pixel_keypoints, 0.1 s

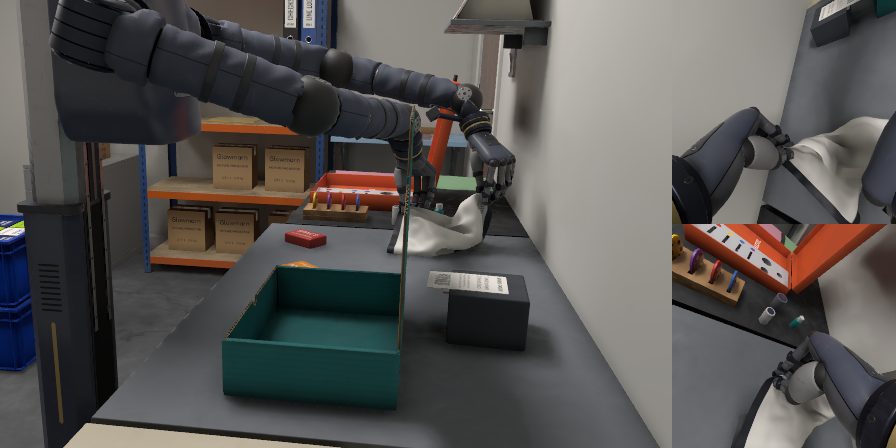R 156 -35 1428, -2 97 24, 42 -21 88, 0, tips 15 32 123, 20 45 124, 4 44 124, -12 47 121, -28 49 109. L 315 -57 1381, -2 97 24, -47 -22 85, 0, tips 15 -40 125, 21 -54 127, 4 -50 127, -13 -47 121, -28 -49 109. Base. Camera 386, 3 -97 -24

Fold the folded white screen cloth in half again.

R563365496559449496562447496t505537481i498480489m502492495r500500500l500501500 L647352501640435501645438500t506456474i497526487m502515491r500500500l500500500 B500500500
